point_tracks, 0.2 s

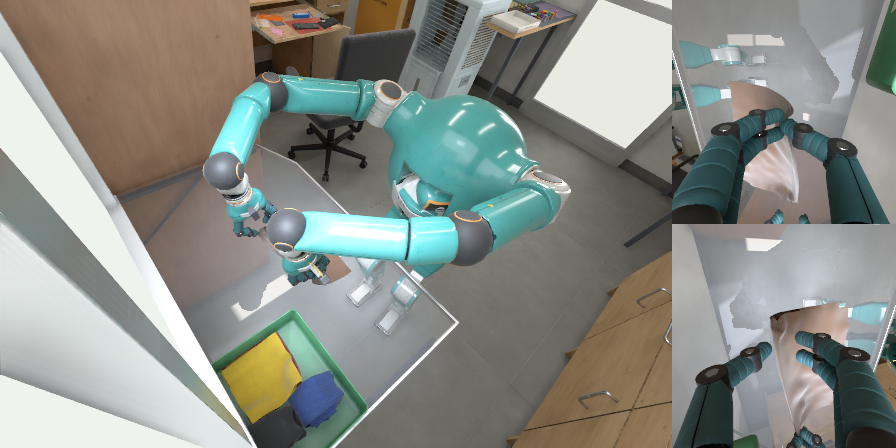R -194 7 826, 10 46 88, 76 -60 23, 26, tips 0 -22 146, 12 20 147, -12 21 147. L -59 118 759, 10 46 88, -77 60 -23, 0, tips 0 5 142, 12 -8 145, -12 -7 145. Base. Camera 1574, 12 -61 -78
0: (243.4, 201.4, 0.720)
1: (252.3, 231.2, 0.820)
2: (266.8, 220.5, 0.831)
3: (0.000, -0.022, 0.146)
4: (0.012, 0.020, 0.147)
5: (-0.012, 0.021, 0.147)
10: (299.9, 253.6, 0.653)
11: (306.6, 275.5, 0.757)
12: (313.3, 270.2, 0.761)
13: (0.000, 0.005, 0.142)
14: (0.012, -0.008, 0.145)
15: (-0.012, -0.007, 0.145)
base: (0.000, 0.000, 0.000)

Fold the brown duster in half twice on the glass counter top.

0: (243.8, 201.1, 0.710)
1: (252.8, 231.2, 0.811)
2: (267.5, 220.3, 0.822)
3: (0.000, -0.022, 0.145)
5: (-0.012, 0.020, 0.146)
10: (302.4, 246.3, 0.642)
11: (306.9, 270.7, 0.744)
12: (313.7, 265.4, 0.749)
13: (0.000, -0.009, 0.134)
14: (0.012, 0.007, 0.138)
15: (-0.012, 0.006, 0.139)
